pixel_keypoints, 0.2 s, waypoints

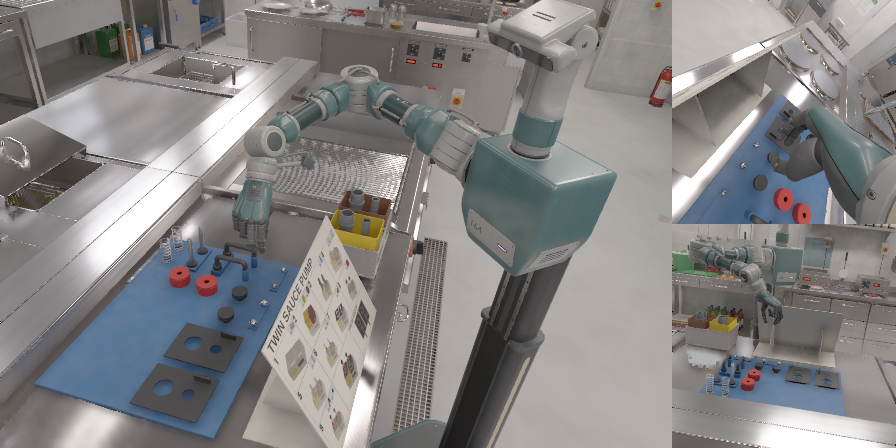R -169 40 1106, -7 81 58, -14 56 -81, 26, tips 15 26 125, 24 67 125, 6 67 125, -10 40 66, -21 39 60. Base. Camera 892, 8 -82 -57

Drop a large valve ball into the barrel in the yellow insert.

R418497501422551503418573498t500500500i500500500m500500500r500500500l500500500 B500500500
